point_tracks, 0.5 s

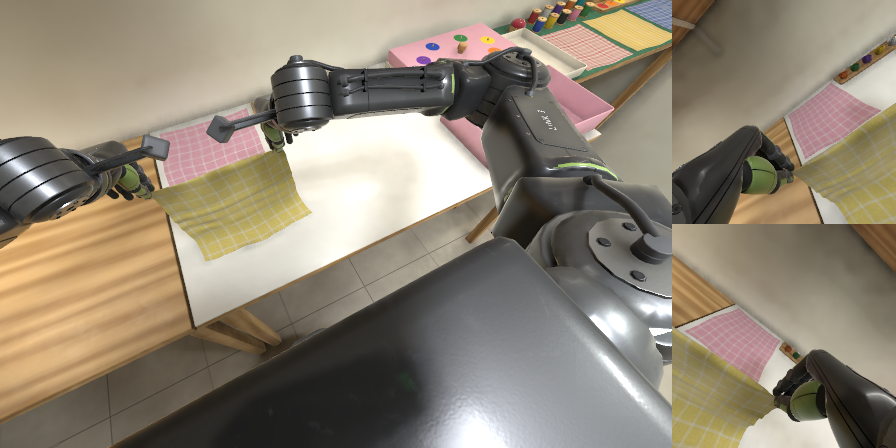R -117 -157 530, -8 38 92, -46 -84 30, 0, tips 14 41 125, 22 50 126, 4 49 125, -13 47 122, -28 49 110. L -336 -60 473, -7 38 92, 46 83 -31, 0, tips 13 -41 125, 21 -52 126, 4 -47 125, -13 -47 122, -28 -49 110. Base. Head -27 60. Camera 570, 0 -49 -87
0: (265.8, 93.0, 0.419)
1: (277.4, 147.0, 0.527)
2: (273.4, 139.4, 0.533)
3: (0.014, 0.041, 0.125)
4: (0.022, 0.050, 0.126)
5: (0.004, 0.049, 0.125)
6: (-0.013, 0.047, 0.122)
7: (-0.028, 0.049, 0.110)
10: (91.9, 144.3, 0.362)
11: (145.2, 193.4, 0.470)
12: (142.5, 184.3, 0.476)
13: (0.013, -0.041, 0.125)
14: (0.021, -0.052, 0.126)
15: (0.004, -0.047, 0.125)
16: (-0.013, -0.047, 0.122)
17: (-0.028, -0.049, 0.110)
base: (0.000, 0.000, 0.000)
head: (-0.479, 1.052)

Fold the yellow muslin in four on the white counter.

0: (263.2, 95.2, 0.450)
1: (275.1, 146.7, 0.556)
2: (271.4, 139.7, 0.563)
3: (0.017, 0.060, 0.117)
4: (0.020, 0.039, 0.121)
5: (0.005, 0.045, 0.122)
10: (102.7, 143.0, 0.394)
11: (150.5, 190.4, 0.500)
12: (148.0, 182.0, 0.507)
13: (0.017, -0.062, 0.118)
14: (0.020, -0.039, 0.121)
15: (0.005, -0.043, 0.123)
17: (-0.028, -0.050, 0.110)
